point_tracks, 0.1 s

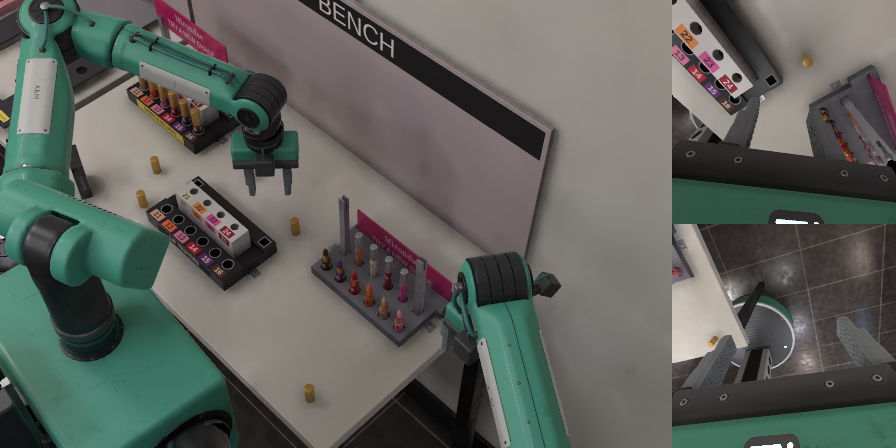R 198 202 1305, 3 62 78, 63 60 -50, 110. L -117 -65 1670, 2 63 78, 100 -2 -2, 51. Camera 1434, -3 -62 -78
0: (486.9, 321.8, 1.211)
1: (445.9, 337.8, 1.337)
2: (512.1, 401.2, 1.273)
10: (263.3, 139.2, 1.576)
11: (289.2, 185.9, 1.669)
12: (248.9, 186.6, 1.671)

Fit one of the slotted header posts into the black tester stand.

0: (486.9, 321.7, 1.211)
1: (445.9, 337.6, 1.337)
2: (512.1, 401.0, 1.273)
10: (277.6, 137.1, 1.564)
11: (302.9, 186.8, 1.653)
12: (263.0, 182.9, 1.662)
